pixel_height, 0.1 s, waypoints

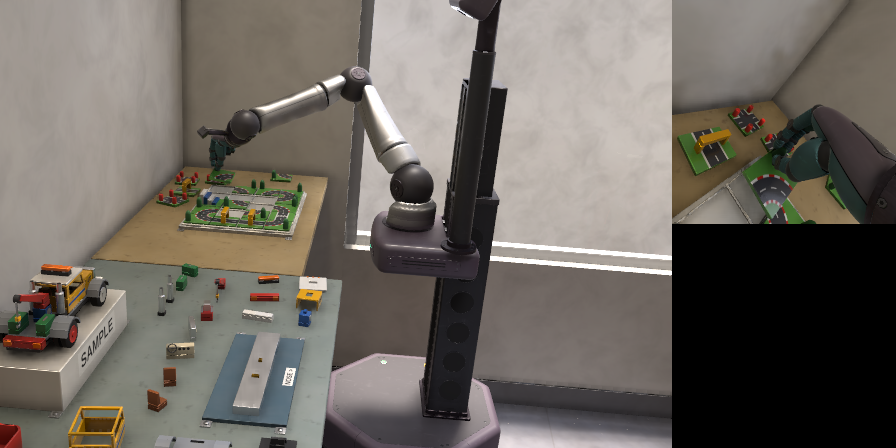R -312 540 1938, -18 94 30, -41 -35 84, 8, tips 15 36 124, 23 57 125, 6 59 125, -10 42 60, -21 40 54. Base. Camera 623, 2 34 94, 100 -6 0

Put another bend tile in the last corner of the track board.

R215172054497499499492t500505499i500498499m500499500r500500500l500500501 B500500500
